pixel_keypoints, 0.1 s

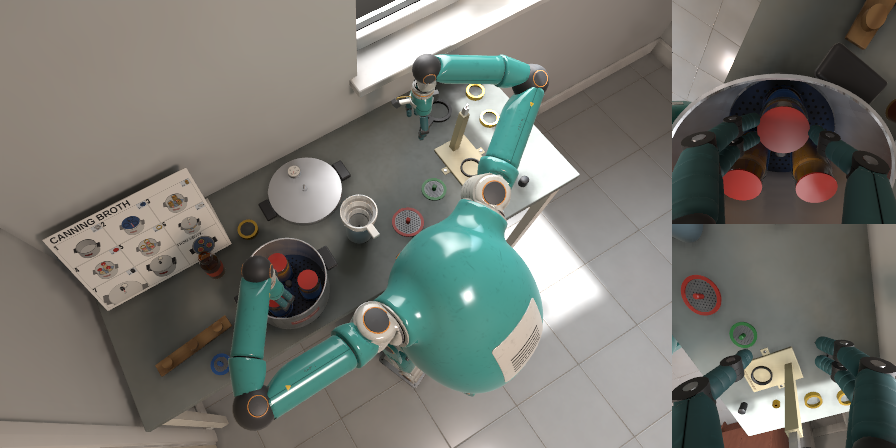R 240 -297 1437, 5 40 91, -22 -89 40, 69, tips 0 -44 145, 12 43 147, -12 43 147. L -172 202 1351, 5 40 92, -87 -44 24, 52, tips 0 35 145, 12 -33 147, -12 -34 147. Base. Camera 1424, -5 -40 -92

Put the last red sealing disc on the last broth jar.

R584311500584370499575329501t500500500m500500500 L430588499426596499449617498t500503500i500497500m500497500 B500500500
